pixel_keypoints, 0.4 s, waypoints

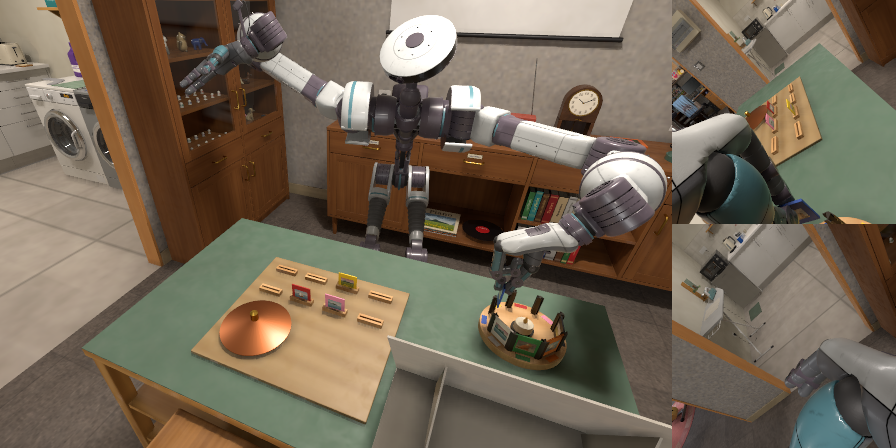R -399 -416 1001, -51 72 -46, -67 0 74, 119, tips 21 -14 152, 30 130 154, 6 130 155. L 362 132 761, -15 88 44, 97 22 -11, 0, tips 21 -45 153, 25 -63 154, 9 -56 78. Base. Camera 648, 0 -85 -53

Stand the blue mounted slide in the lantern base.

R388250500t500500500 L679519506666592504657590504t501489497i501503498m500501501 B500500500
